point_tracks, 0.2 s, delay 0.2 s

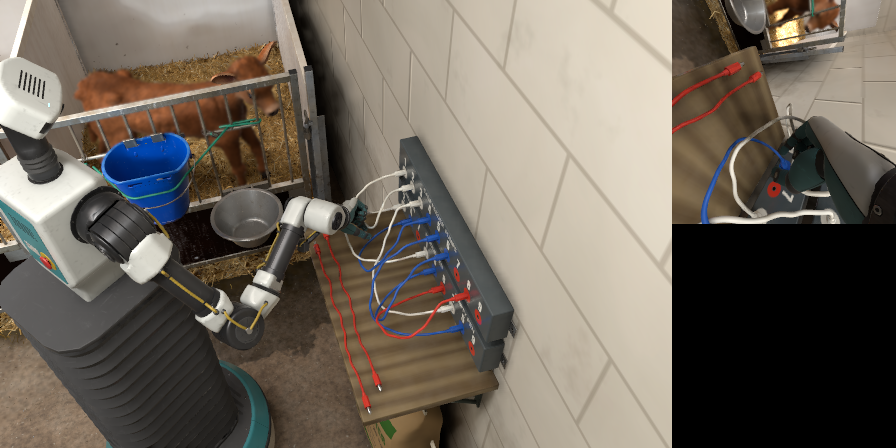R 77 19 1632, 71 44 55, -24 -58 78, 10, tips 15 29 124, 15 65 125, 7 44 74, -10 40 66, -21 39 60. Base. Camera 1350, -5 -67 -74
0: (331.6, 209.6, 1.566)
1: (366.0, 233.6, 1.620)
2: (362.8, 226.9, 1.644)
3: (0.015, 0.029, 0.124)
4: (0.015, 0.065, 0.125)
5: (0.007, 0.044, 0.074)
6: (-0.010, 0.040, 0.066)
7: (-0.021, 0.039, 0.060)
base: (0.000, 0.000, 0.000)

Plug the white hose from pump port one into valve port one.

0: (307.9, 207.7, 1.556)
1: (343.3, 232.0, 1.610)
2: (340.4, 225.1, 1.634)
4: (0.014, 0.065, 0.125)
5: (0.006, 0.044, 0.074)
6: (-0.010, 0.041, 0.066)
